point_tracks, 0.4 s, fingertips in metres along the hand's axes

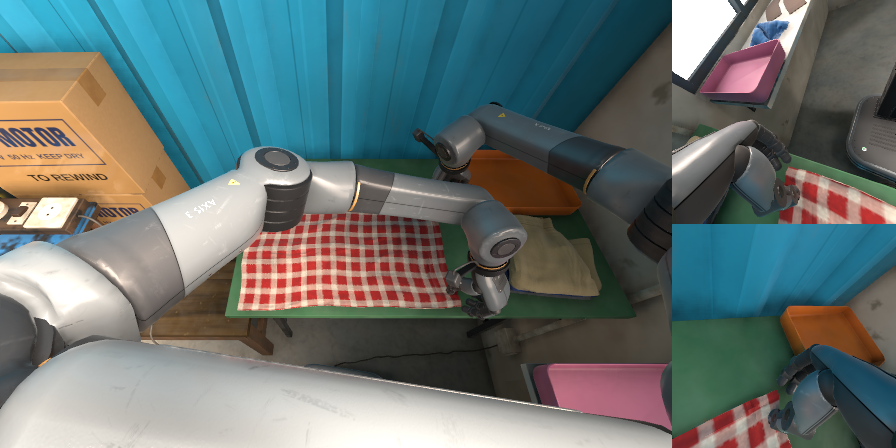R 270 -83 767, -22 65 73, 79 -32 53, 32, tips 17 23 124, 26 73 125, 6 70 125, -15 70 121. L 267 159 609, -23 33 91, -73 -68 6, 31, tips 17 -23 123, 26 -70 124, 6 -70 124, -15 -70 121. Base. Head 8 58. Camera 639, 0 -53 -85
0: (459.1, 155.7, 0.680)
1: (429.2, 194.8, 0.754)
2: (440.8, 189.8, 0.781)
3 thumb: (0.017, 0.023, 0.124)
4 index: (0.026, 0.073, 0.125)
5 middle: (0.006, 0.070, 0.125)
6 ring: (-0.015, 0.070, 0.121)
10: (503.2, 290.5, 0.500)
11: (450.9, 289.0, 0.611)
12: (468.9, 305.4, 0.608)
13 thumb: (0.017, -0.023, 0.123)
14 index: (0.026, -0.070, 0.124)
15 middle: (0.006, -0.070, 0.124)
16 ring: (-0.015, -0.070, 0.121)
base: (0.000, 0.000, 0.000)
head: (0.140, 1.012)

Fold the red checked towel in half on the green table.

0: (464.1, 146.5, 0.659)
1: (432.9, 187.7, 0.732)
2: (444.4, 182.9, 0.759)
3 thumb: (0.017, 0.023, 0.123)
4 index: (0.026, 0.070, 0.125)
5 middle: (0.006, 0.071, 0.125)
10: (513.0, 286.4, 0.476)
11: (456.6, 285.6, 0.587)
12: (475.4, 302.6, 0.584)
16 ring: (-0.015, -0.069, 0.121)
